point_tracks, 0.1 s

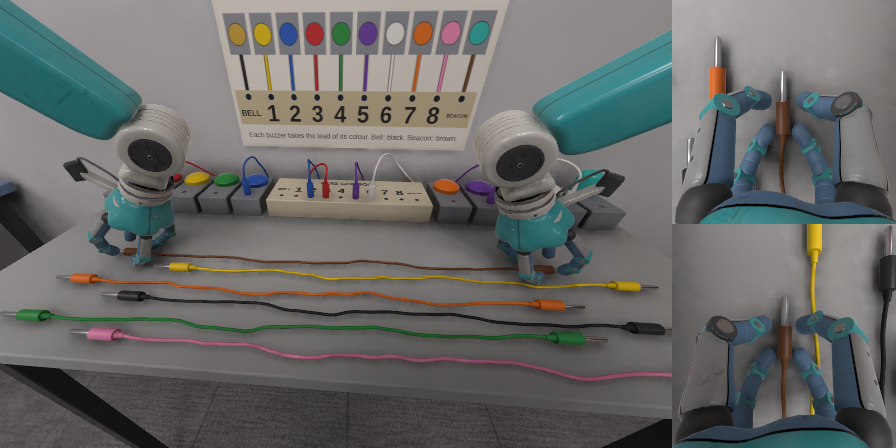R 320 62 371, 56 69 45, -62 72 -32, 30, tips 0 -24 123, 23 0 123, 0 20 121, -21 0 121. L -341 39 405, -56 66 50, -54 -75 39, 31, tips 0 24 123, 24 0 123, 0 -20 121, -20 0 121. Base. Head 0 35. Camera 281, 0 -82 -57
0: (525.9, 207.1, 0.317)
1: (547.3, 250.8, 0.379)
2: (535.9, 275.8, 0.364)
3: (0.000, -0.024, 0.123)
4: (0.023, 0.000, 0.123)
5: (0.000, 0.020, 0.121)
6: (-0.021, 0.000, 0.121)
10: (144.3, 194.6, 0.345)
11: (129.7, 234.5, 0.415)
12: (136.3, 258.1, 0.395)
13: (0.000, 0.024, 0.123)
14: (0.024, 0.000, 0.123)
15: (0.000, -0.020, 0.121)
16: (-0.020, 0.000, 0.121)
base: (0.000, 0.000, 0.000)
head: (0.001, 0.610)

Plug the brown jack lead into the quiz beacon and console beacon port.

0: (524.6, 210.6, 0.320)
1: (546.7, 252.5, 0.383)
2: (534.4, 279.8, 0.365)
3: (0.000, -0.024, 0.124)
4: (0.024, 0.000, 0.123)
5: (0.000, 0.025, 0.124)
6: (-0.025, 0.000, 0.124)
10: (145.1, 197.6, 0.348)
11: (130.0, 236.0, 0.418)
12: (136.9, 261.4, 0.397)
15: (0.000, -0.024, 0.123)
16: (-0.025, 0.000, 0.124)
